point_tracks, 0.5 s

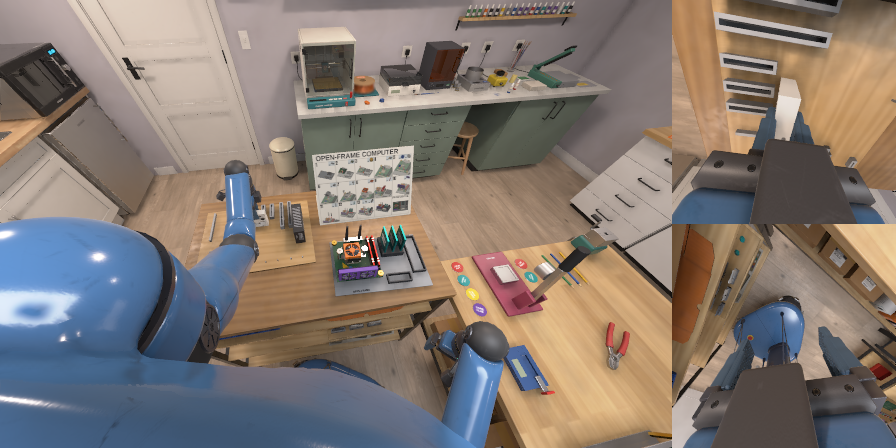R 318 384 650, 0 62 79, 82 45 -36, 94. L -338 -42 936, 0 61 79, 14 78 -61, 24. Base. Head 20 52. Camera 1644, 0 -61 -79
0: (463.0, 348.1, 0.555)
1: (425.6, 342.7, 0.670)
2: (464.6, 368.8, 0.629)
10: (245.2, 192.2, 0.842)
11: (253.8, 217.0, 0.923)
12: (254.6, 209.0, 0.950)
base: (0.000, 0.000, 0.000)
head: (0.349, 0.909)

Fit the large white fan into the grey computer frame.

0: (463.0, 348.0, 0.555)
1: (425.6, 342.7, 0.670)
2: (464.6, 368.8, 0.629)
10: (242.9, 186.5, 0.818)
11: (252.1, 210.2, 0.906)
12: (252.5, 206.5, 0.918)
head: (0.347, 0.909)
